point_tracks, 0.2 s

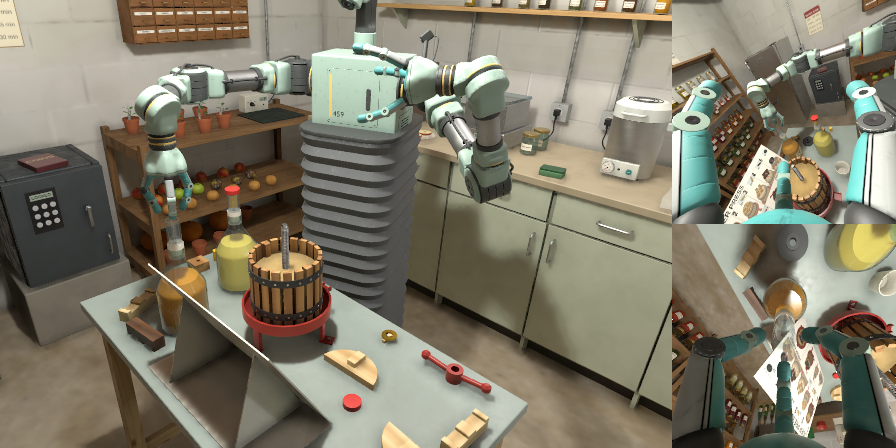R -392 -36 1151, -3 91 42, 99 7 -9, 47, tips 0 -32 146, 27 16 147, -27 16 147. L 67 -304 1023, -92 -12 37, 38 -48 79, 142, tips 0 82 147, 71 -41 147, -71 -41 147. Base. Camera 806, 2 -90 -43
0: (163.6, 158.9, 1.101)
1: (156.1, 206.7, 1.154)
2: (183.4, 208.7, 1.148)
3: (0.000, -0.032, 0.146)
4: (0.027, 0.016, 0.147)
5: (-0.027, 0.016, 0.147)
10: (423.2, 79.4, 0.978)
11: (378.6, 69.8, 1.087)
12: (353.4, 88.9, 0.958)
13: (0.000, 0.082, 0.147)
14: (0.071, -0.041, 0.147)
15: (-0.071, -0.041, 0.147)
base: (0.000, 0.000, 0.000)

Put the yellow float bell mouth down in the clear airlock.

0: (173.4, 139.9, 1.133)
1: (159.1, 187.8, 1.171)
2: (186.4, 191.5, 1.167)
3: (0.000, -0.031, 0.146)
4: (0.027, 0.015, 0.147)
5: (-0.028, 0.016, 0.147)
10: (423.2, 79.1, 0.979)
11: (378.7, 69.7, 1.087)
12: (353.5, 88.7, 0.959)
